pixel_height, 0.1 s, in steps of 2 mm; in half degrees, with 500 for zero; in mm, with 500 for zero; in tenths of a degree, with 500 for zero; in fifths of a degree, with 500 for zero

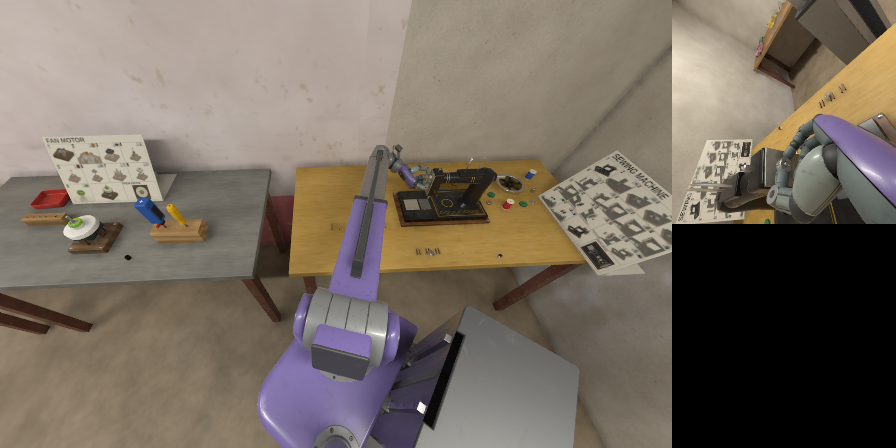R 389 671 740, 100 0 5, 5 45 -89, 2, tips 17 32 104, 19 62 105, 6 36 87, -9 32 78, -18 32 70. Base. Head -55 53. Camera 1669, 0 80 60, 100 0 0

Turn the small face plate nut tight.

R431176499508500500498t501506496i501494496m500498496r500499496l501499497 B500500500
